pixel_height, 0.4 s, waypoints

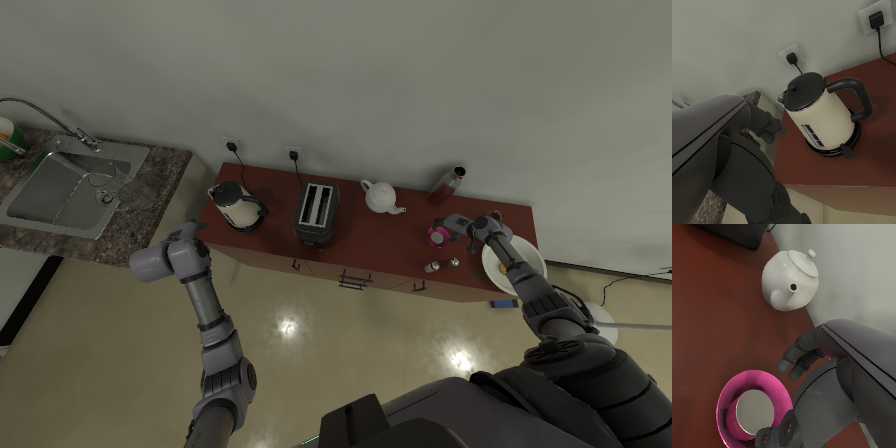R 455 903 309, 1 100 0, -65 0 76, 61, tips 15 8 124, 24 85 125, 5 84 125, -11 40 66, -27 38 59. L -414 682 203, 0 100 0, 35 0 -94, 96, tips 15 12 123, 26 -105 124, 5 -106 125, -16 -106 122, -40 -102 103. Base. Camera 1003, 0 93 36, 100 0 0

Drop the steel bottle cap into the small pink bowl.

R448227159500500501500t500500500i500501500m500500500r500500500l500500500 L204241321500500500500
